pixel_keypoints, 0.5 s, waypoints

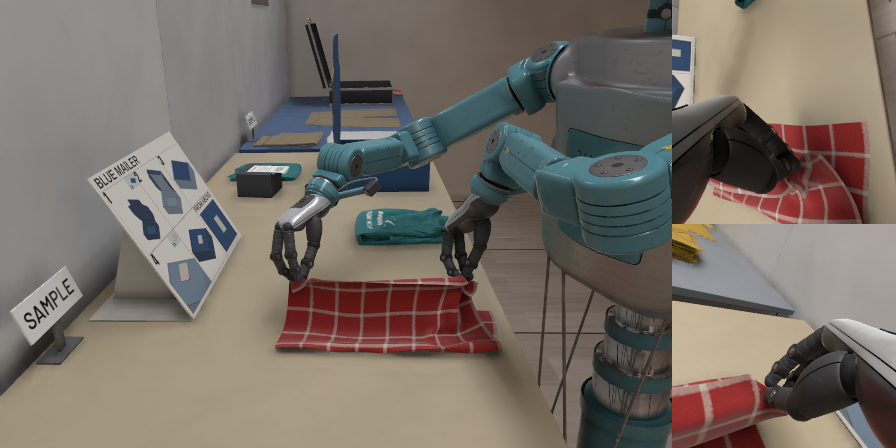R -63 83 969, 0 100 0, -78 0 -63, 0, tips 18 41 123, 25 55 125, 4 56 125. L 223 84 963, 0 100 -8, 60 -6 -80, 0, tips 12 -51 120, 19 -48 123, 3 -56 126. Base. Camera 503, -2 -94 -34

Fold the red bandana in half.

R462465500469569502457570499t500526487i494481491m501491495 L629468498635573500626573500t507485491i501512494m501509495 B500500500
